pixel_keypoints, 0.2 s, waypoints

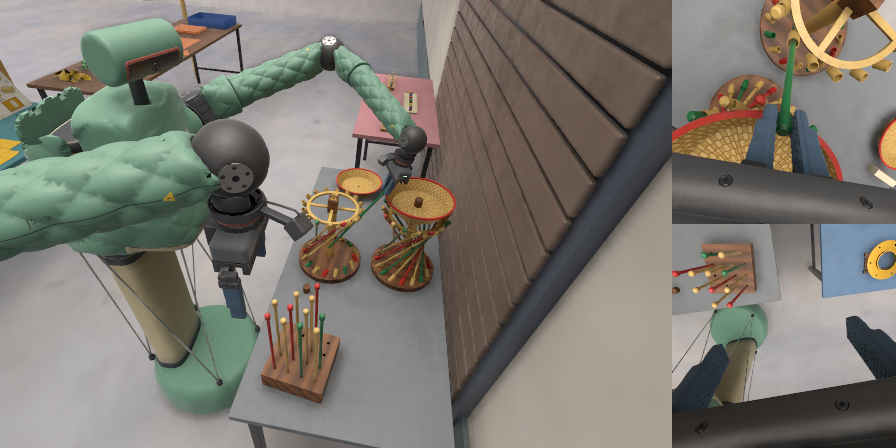R -132 82 536, -6 75 66, -8 65 -75, 110. L 180 -122 1239, -29 68 67, -24 -73 64, 15. Base. Camera 1868, 5 -75 -66

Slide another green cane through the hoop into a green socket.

R404490500423534500401632500 L557415512543451508545458514
